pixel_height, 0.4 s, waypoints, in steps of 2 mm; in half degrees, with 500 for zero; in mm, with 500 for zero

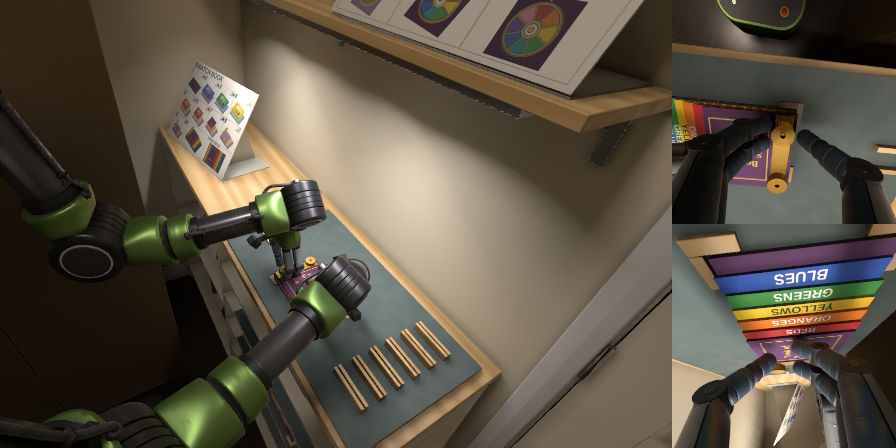R 34 591 551, -36 74 57, -85 -1 -53, 16, tips 0 -16 145, 12 16 147, -12 16 147. L -55 595 589, 1 100 0, -55 0 84, 26, tips 0 22 145, 12 -21 146, -12 -21 147. Camera 1527, 7 61 79, 99 -11 0

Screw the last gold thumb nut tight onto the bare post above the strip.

R320281467500500500501t500500500i500501500m500500500 L283266467499494501492t500496501i500504501m500506500
